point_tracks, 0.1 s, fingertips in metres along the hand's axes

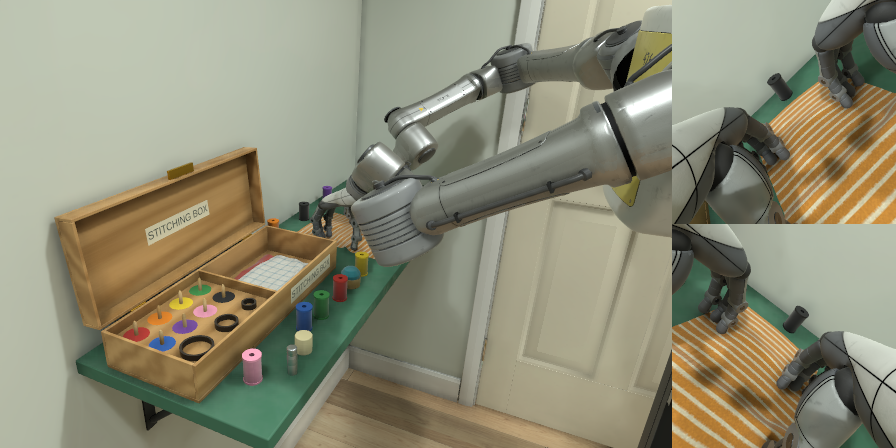R 77 -10 1263, -4 93 37, -92 -18 35, 60, tips 13 14 134, 24 86 136, 7 94 135, -11 93 132. L 11 33 1157, -2 91 41, 76 28 -59, 73, tips 11 -7 134, 25 -94 136, 6 -98 134, -11 -92 131. Base. Camera 498, 3 -92 -39
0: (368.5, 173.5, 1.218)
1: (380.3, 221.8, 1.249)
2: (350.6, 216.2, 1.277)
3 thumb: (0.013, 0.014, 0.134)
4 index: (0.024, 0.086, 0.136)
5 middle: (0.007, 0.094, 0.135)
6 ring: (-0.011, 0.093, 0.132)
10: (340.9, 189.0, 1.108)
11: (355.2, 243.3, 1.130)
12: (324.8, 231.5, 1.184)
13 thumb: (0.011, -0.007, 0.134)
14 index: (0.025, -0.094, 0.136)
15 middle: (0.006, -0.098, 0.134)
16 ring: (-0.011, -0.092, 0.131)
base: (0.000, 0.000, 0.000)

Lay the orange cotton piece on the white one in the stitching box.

0: (368.1, 175.2, 1.221)
1: (374.8, 222.4, 1.256)
2: (354.7, 218.5, 1.275)
3 thumb: (0.014, 0.032, 0.132)
4 index: (0.024, 0.080, 0.135)
5 middle: (0.007, 0.086, 0.134)
6 ring: (-0.011, 0.087, 0.132)
10: (341.1, 192.3, 1.112)
11: (352.1, 244.7, 1.141)
12: (329.4, 236.1, 1.181)
13 thumb: (0.012, -0.025, 0.134)
14 index: (0.025, -0.085, 0.136)
15 middle: (0.007, -0.092, 0.135)
16 ring: (-0.011, -0.090, 0.131)
